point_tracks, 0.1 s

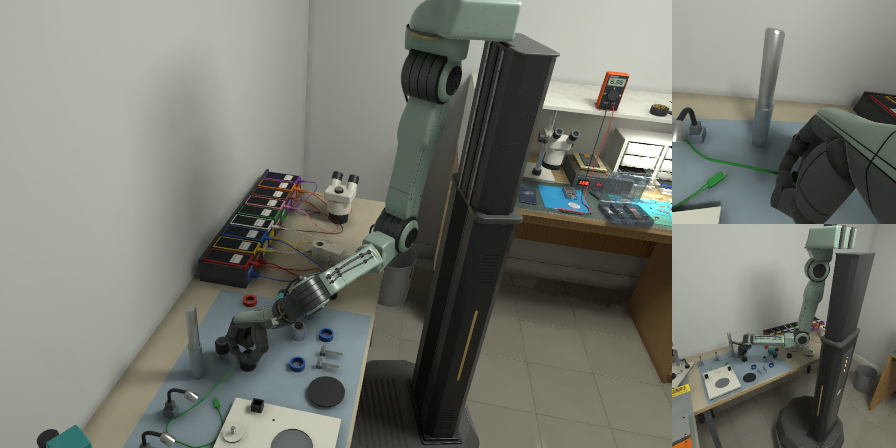R -231 328 1226, -29 93 22, -78 -36 51, 0, tips 22 45 128, 25 62 131, 8 52 82, -13 50 73. Base. Camera 1745, 6 -85 -52
0: (252.4, 314.2, 1.201)
1: (242.6, 360.4, 1.221)
2: (236.9, 356.3, 1.232)
3: (0.022, 0.045, 0.128)
4: (0.025, 0.062, 0.131)
5: (0.008, 0.052, 0.082)
6: (-0.013, 0.050, 0.073)
base: (0.000, 0.000, 0.000)

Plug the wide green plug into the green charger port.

0: (257.7, 301.8, 1.239)
1: (246.4, 346.0, 1.262)
2: (241.6, 341.7, 1.273)
3: (0.022, 0.048, 0.127)
4: (0.026, 0.058, 0.128)
